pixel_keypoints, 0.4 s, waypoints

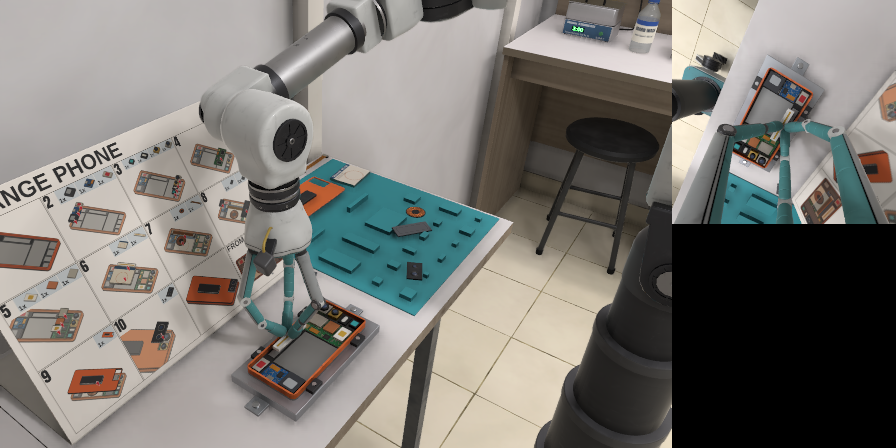R -67 142 812, 2 84 54, -82 -30 49, 2, tips 0 -9 199, 5 5 198, -5 5 198. Base. Camera 626, 3 -83 -56

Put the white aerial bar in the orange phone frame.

R442556509455664508444657505t500507498i495495498m505495497 B500500500
